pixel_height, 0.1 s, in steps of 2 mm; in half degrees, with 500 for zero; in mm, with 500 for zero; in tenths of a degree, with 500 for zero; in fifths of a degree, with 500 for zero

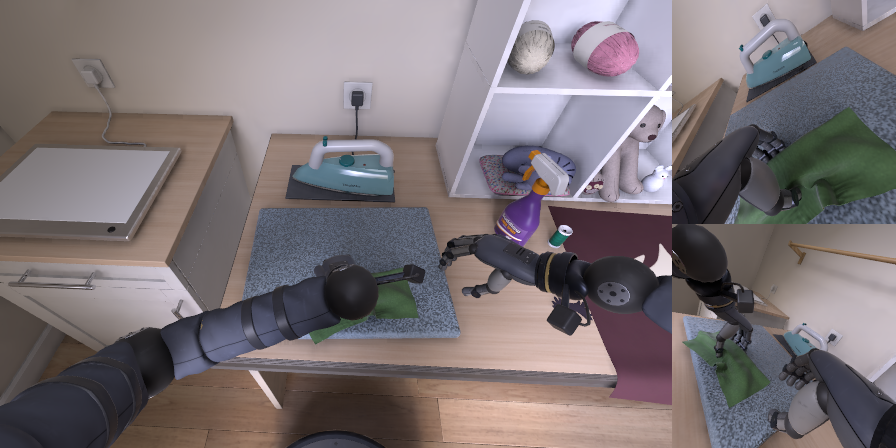R 220 504 297, -37 92 13, -58 -34 74, 43, tips 14 18 124, 21 76 125, 4 76 125, -13 77 122, -27 79 110. L 23 587 309, 6 100 -2, 23 -3 -97, 48, tips 15 -15 124, 21 -78 126, 4 -78 125, -13 -76 122, -28 -75 109. Base. Head 0 50. Camera 1368, 0 77 64, 100 0 0

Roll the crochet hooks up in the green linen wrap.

R456276432t500500500i500499500m500500500r500500500l500499500 L346291393500500500484t500486498i500507499m500502500r500503500l500500500 B500500500 E500499
